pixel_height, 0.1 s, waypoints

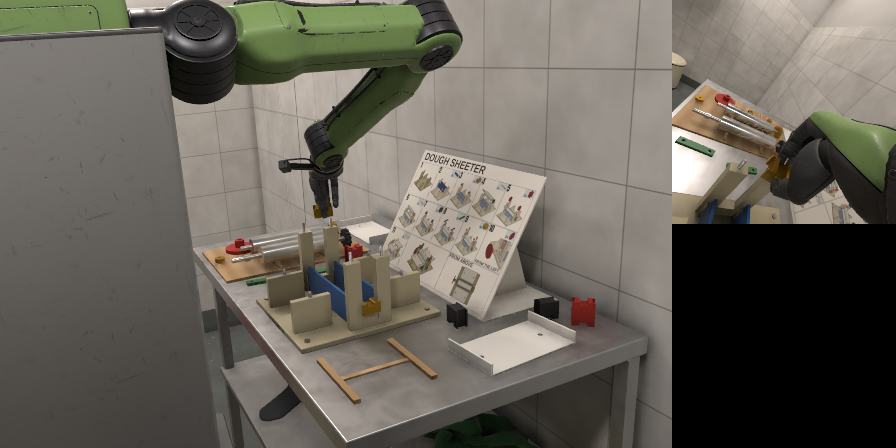R -49 332 1255, 3 96 27, -9 -27 96, 19, tips 15 29 124, 21 63 125, 5 64 125, -13 58 122. Base. Camera 533, -2 28 96, 100 6 0

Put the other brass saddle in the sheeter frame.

R316201208492476500485t502516495i499491497m500496499r500501500 B500500500
